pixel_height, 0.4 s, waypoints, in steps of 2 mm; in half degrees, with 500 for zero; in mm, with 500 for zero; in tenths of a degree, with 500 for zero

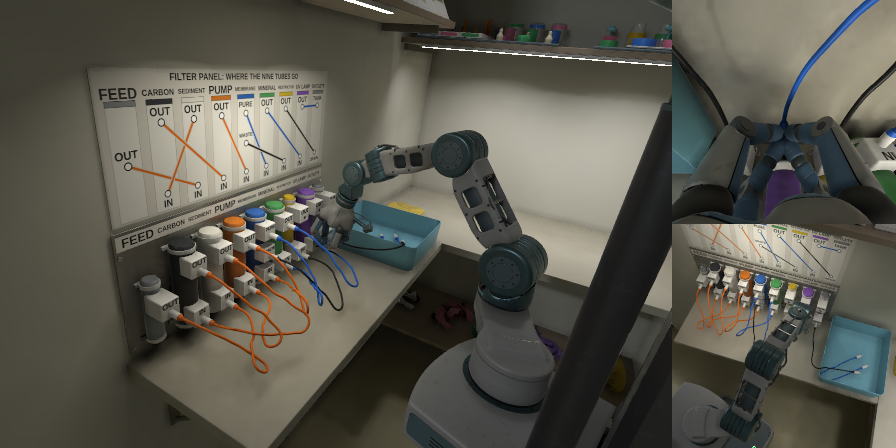R 9 536 1073, -30 94 18, -93 -25 -28, 4, tips 0 -15 155, 14 0 156, 0 8 152, -9 0 153. Base. Camera 1472, 3 40 92, 100 -8 0

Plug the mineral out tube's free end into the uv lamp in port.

R321242469500500500496t500517490i473500482m500481487r520500486 B500500500
